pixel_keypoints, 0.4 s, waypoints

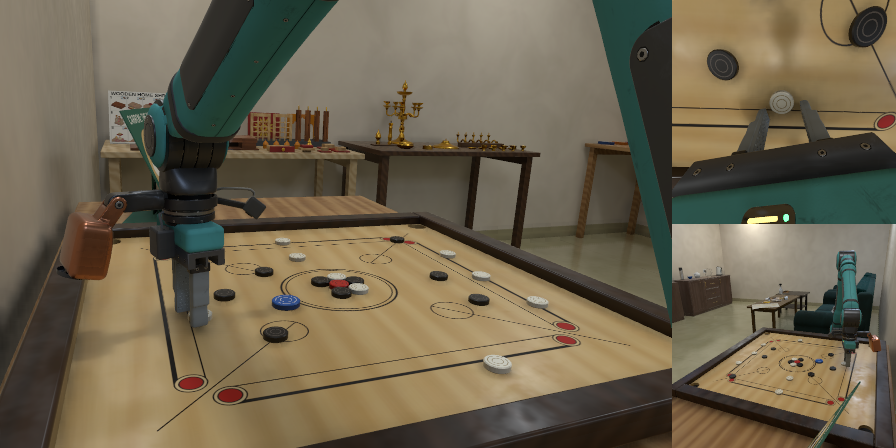R -189 111 667, -5 97 23, 60 21 -77, 45. Base. Camera 289, 5 -97 -23

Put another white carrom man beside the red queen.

R353495500348619491362637510 B500500500
